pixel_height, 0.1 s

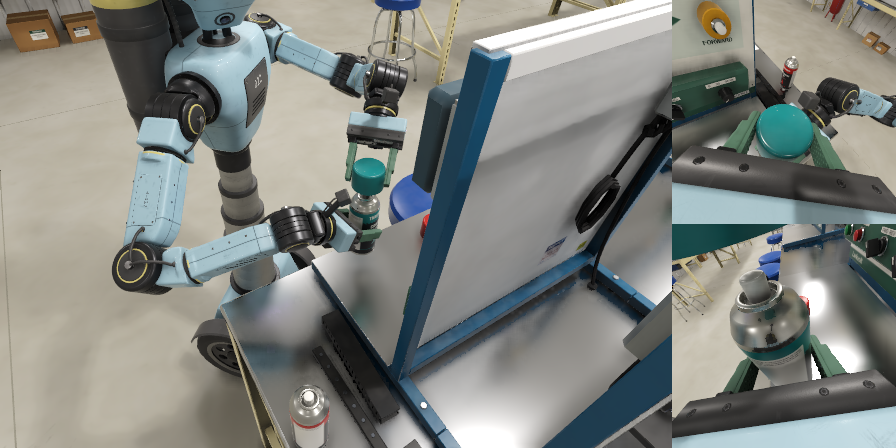R 77 642 645, 70 46 55, 61 1 -79, 65. L 73 501 632, -18 56 -81, -98 0 22, 64. Camera 793, 2 71 71, 100 -2 0

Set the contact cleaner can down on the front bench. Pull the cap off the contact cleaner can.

R362224151500501500490 L368174295500499500490
